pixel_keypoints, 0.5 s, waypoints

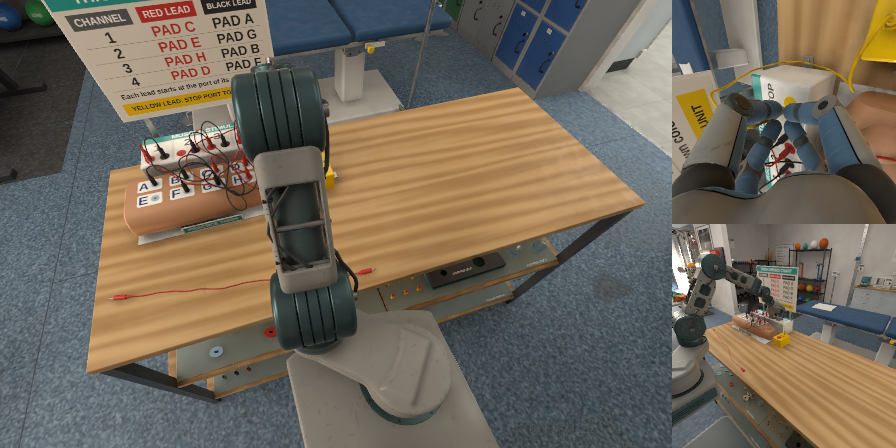R -174 -269 864, -20 -5 98, -51 86 -6, 11, tips 0 -17 157, 12 0 155, 0 13 155, -17 0 157. Base. Head -18 56. Camera 1526, 0 -56 -83

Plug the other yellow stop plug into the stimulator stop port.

R438337504438351503435360504t500503498i500500499m500500500r505500497 B500500500 E501500
